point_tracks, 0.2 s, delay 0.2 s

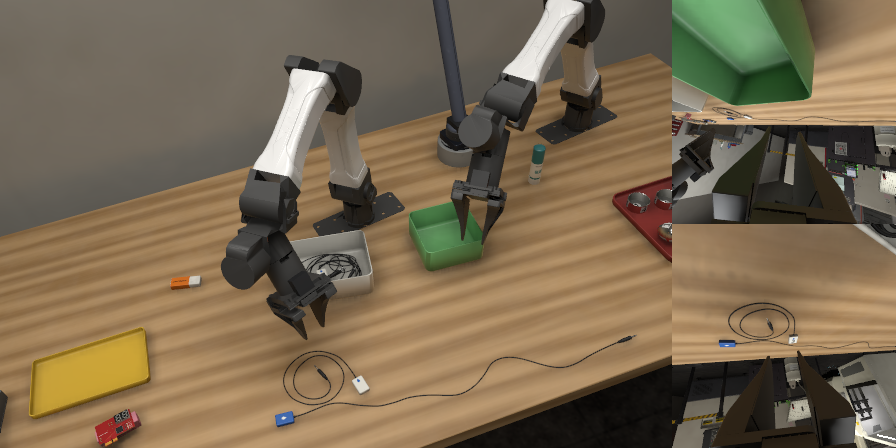R -42 176 1007, 48 85 22, 77 -52 37, 34. L 254 23 1096, -21 98 3, 92 21 -33, 34. Camera 1738, -11 -70 -71
0: (275.1, 267.4, 0.981)
1: (297.8, 335.8, 0.997)
2: (322.6, 317.2, 1.017)
10: (486.5, 171.9, 1.092)
11: (487.1, 238.7, 1.087)
12: (458.1, 232.5, 1.104)

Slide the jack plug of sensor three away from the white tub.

0: (278.7, 296.2, 0.981)
1: (301.8, 364.2, 0.997)
2: (326.1, 344.8, 1.018)
10: (517.9, 182.7, 1.111)
11: (526.5, 247.6, 1.114)
12: (497.0, 244.8, 1.127)
